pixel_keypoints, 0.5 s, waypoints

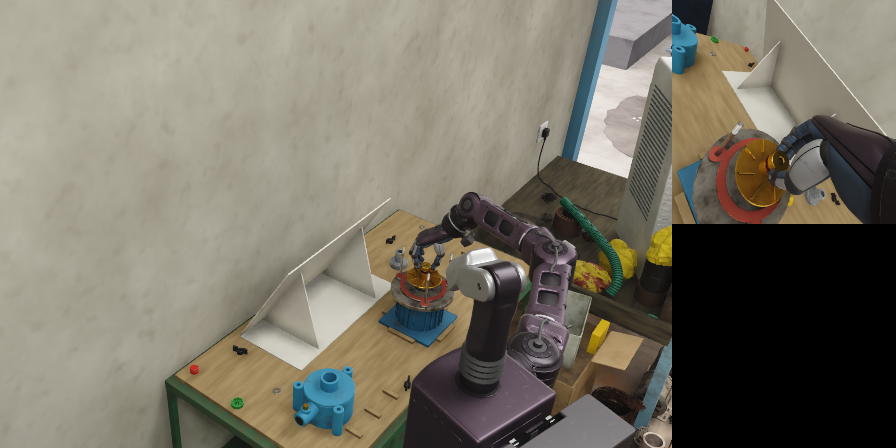R 222 101 1792, -3 84 54, -97 -15 18, 21, tips 13 24 104, 18 58 105, 3 57 105, -11 53 102, -23 55 92. Base. Camera 1238, 5 -84 -54

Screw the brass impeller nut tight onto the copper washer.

R593499500591564498584557502t501513497i500491498m501496498r500499500l500499500 B500500500
